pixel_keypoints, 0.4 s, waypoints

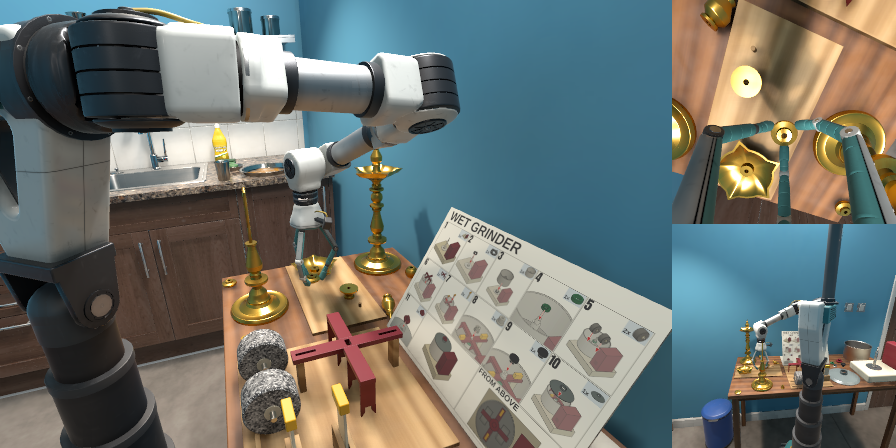R -62 138 938, 5 94 35, -99 10 -13, 35, tips 0 -23 199, 21 13 199, -20 12 199. Base. Camera 509, -5 -94 -35

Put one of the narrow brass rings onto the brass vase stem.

R453421425466493428449496429t500516495i480486492m520488493 B500500500
